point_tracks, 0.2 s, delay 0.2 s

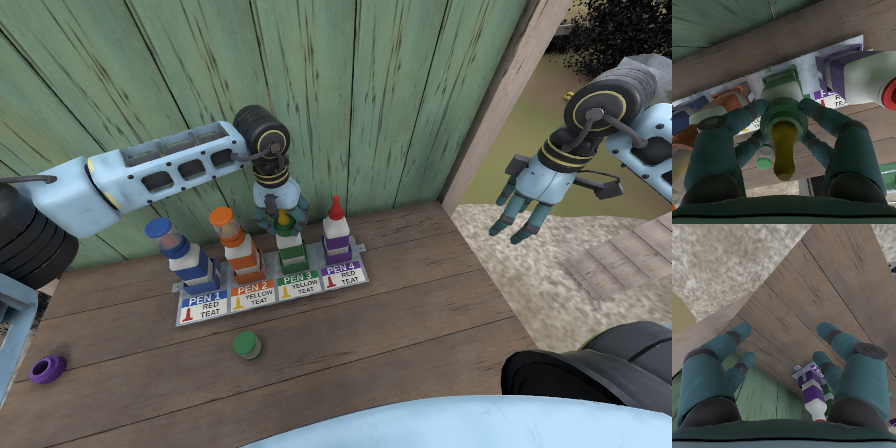R 328 -12 481, 0 61 79, -49 69 -53, 67, tips 19 -42 131, 19 42 131, -19 42 131, -19 -42 131. L -112 0 559, 0 62 79, 100 6 -5, 30, tips 19 23 130, 19 -23 131, -19 -24 131, -19 23 131. Base. Camera 613, 0 -61 -79
0: (550.9, 167.0, 0.386)
1: (510.8, 202.0, 0.505)
2: (504.9, 233.1, 0.458)
3: (0.019, -0.042, 0.131)
4: (0.019, 0.042, 0.131)
5: (-0.019, 0.042, 0.131)
6: (-0.019, -0.042, 0.131)
10: (273.7, 182.4, 0.465)
11: (295.4, 223.5, 0.558)
12: (273.1, 222.1, 0.561)
13: (0.019, 0.023, 0.130)
14: (0.019, -0.023, 0.131)
15: (-0.019, -0.024, 0.131)
16: (-0.019, 0.023, 0.131)
base: (0.000, 0.000, 0.000)

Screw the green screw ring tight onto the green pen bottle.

0: (550.6, 166.9, 0.386)
1: (510.7, 201.9, 0.505)
2: (504.7, 233.2, 0.458)
10: (273.0, 182.4, 0.465)
11: (286.1, 228.4, 0.550)
12: (281.4, 217.0, 0.569)
13: (0.019, 0.012, 0.127)
14: (0.019, -0.004, 0.124)
15: (-0.019, -0.005, 0.124)
16: (-0.019, 0.004, 0.124)
